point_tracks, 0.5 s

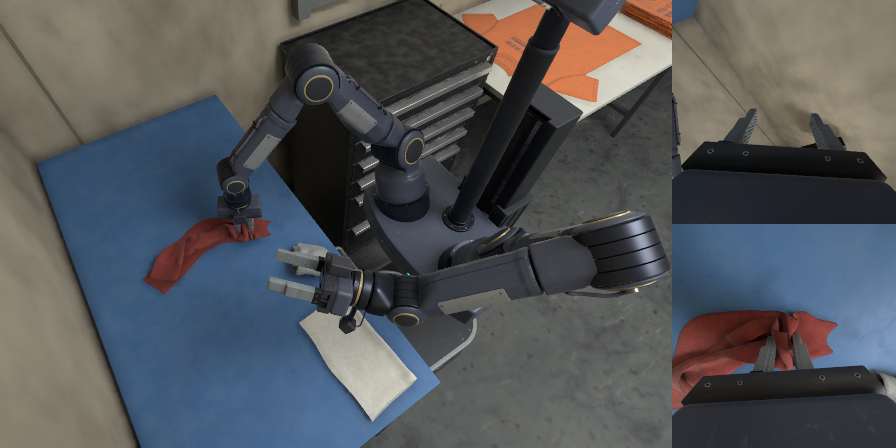R -260 8 1141, -6 56 83, 99 -6 11, 23. L -94 75 664, -96 -25 -11, -2 45 -89, 76. Base. Camera 1836, 2 -55 -83
0: (237.8, 200.5, 1.041)
1: (236.0, 226.3, 1.138)
2: (251.5, 225.4, 1.143)
10: (347.7, 285.5, 0.676)
11: (273.8, 285.4, 0.621)
12: (282.3, 253.3, 0.707)
base: (0.000, 0.000, 0.000)

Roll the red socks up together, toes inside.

0: (239.0, 202.3, 1.044)
1: (241.3, 227.6, 1.142)
2: (248.6, 227.2, 1.144)
10: (347.6, 285.3, 0.676)
11: (273.6, 285.2, 0.621)
12: (282.2, 253.2, 0.706)
